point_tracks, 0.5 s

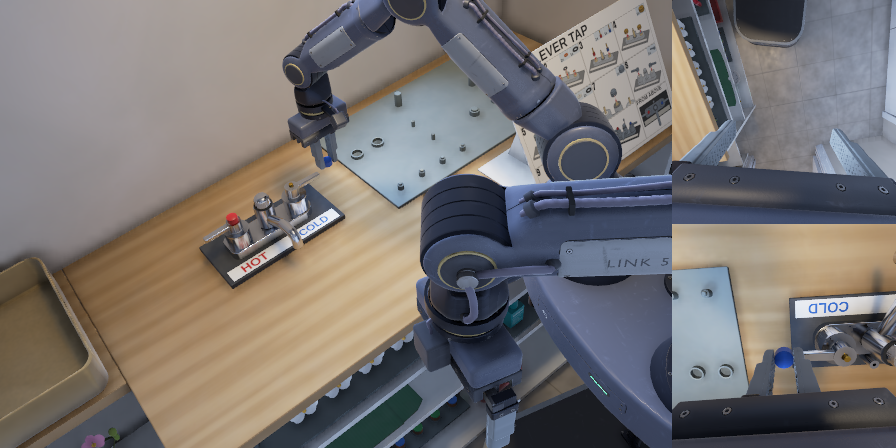R -20 -132 1329, 14 69 71, -78 52 -35, 21. L 130 161 652, 14 69 71, 35 64 -69, 110. Base. Camera 974, -14 -69 -71
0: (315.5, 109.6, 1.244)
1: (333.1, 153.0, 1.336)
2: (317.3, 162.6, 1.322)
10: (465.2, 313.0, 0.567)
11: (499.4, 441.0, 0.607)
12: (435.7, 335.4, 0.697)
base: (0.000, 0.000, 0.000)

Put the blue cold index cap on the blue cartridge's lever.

0: (276.8, 124.6, 1.229)
1: (295.3, 168.5, 1.319)
2: (282.3, 176.1, 1.309)
10: (465.2, 313.3, 0.567)
11: (499.3, 441.2, 0.607)
12: (435.6, 335.5, 0.697)
